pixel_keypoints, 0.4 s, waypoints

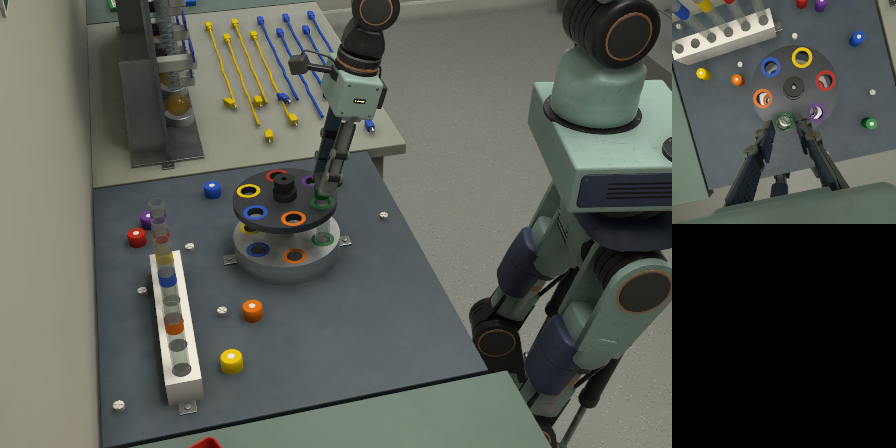R -16 -76 1264, -25 82 52, -25 -57 78, 35. Camera 853, -1 -80 -59

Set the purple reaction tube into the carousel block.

R503303487488422488480394488
